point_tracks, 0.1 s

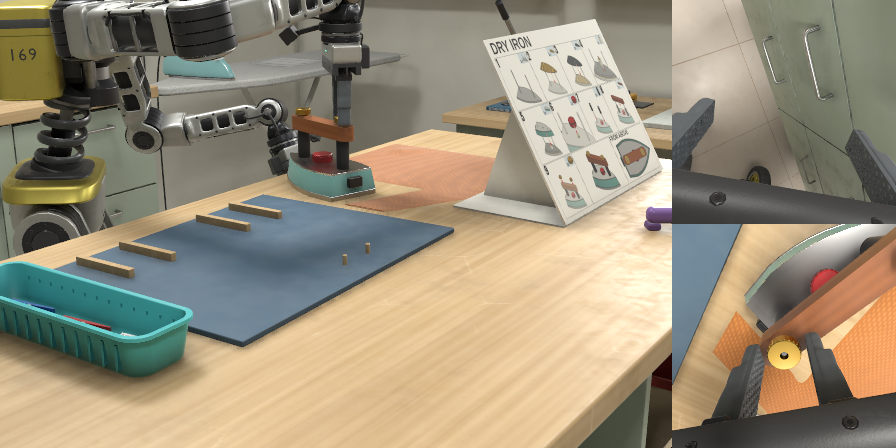R 10 -180 1547, 2 95 30, -16 -29 94, 36. L -68 -51 2065, 35 94 2, 31 -9 -94, 110. Base. Camera 1316, -2 -96 -29
0: (339.8, 40.7, 1.511)
1: (343.7, 117.4, 1.521)
2: (338.1, 111.2, 1.573)
10: (285.1, 148.9, 2.062)
11: (312.7, 196.5, 2.003)
12: (296.0, 203.4, 2.126)
base: (0.000, 0.000, 0.000)

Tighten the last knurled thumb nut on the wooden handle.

0: (339.9, 40.5, 1.511)
1: (350.9, 116.5, 1.526)
2: (331.0, 111.7, 1.569)
